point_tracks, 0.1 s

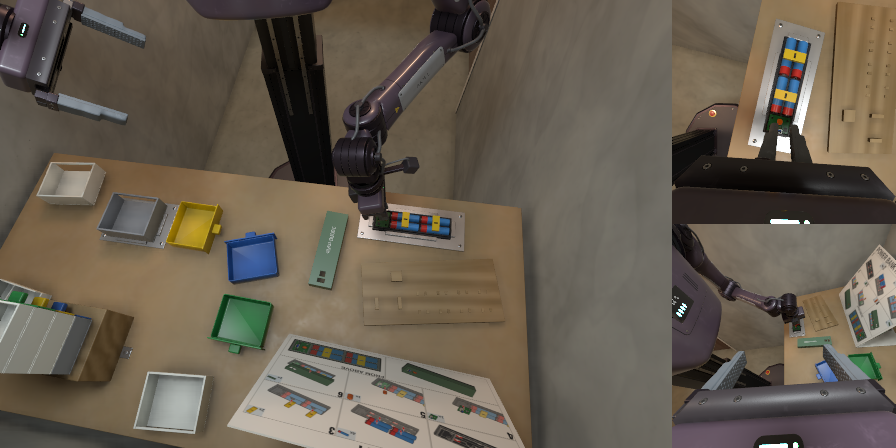R -286 -201 491, 84 19 51, -9 97 -21, 110. L 105 -30 802, 34 42 84, -2 90 -44, 16. Base. Camera 806, -5 -40 -92
0: (11.6, 35.6, 0.429)
1: (135.6, 35.0, 0.505)
2: (115.2, 119.3, 0.477)
10: (367.8, 182.1, 0.701)
11: (382.2, 216.8, 0.794)
12: (381.5, 202.6, 0.810)
base: (0.000, 0.000, 0.000)

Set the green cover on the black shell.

0: (11.7, 35.7, 0.429)
1: (135.7, 35.1, 0.505)
2: (115.2, 119.3, 0.477)
10: (357.5, 186.7, 0.683)
11: (375.8, 228.5, 0.769)
12: (364.0, 200.4, 0.806)
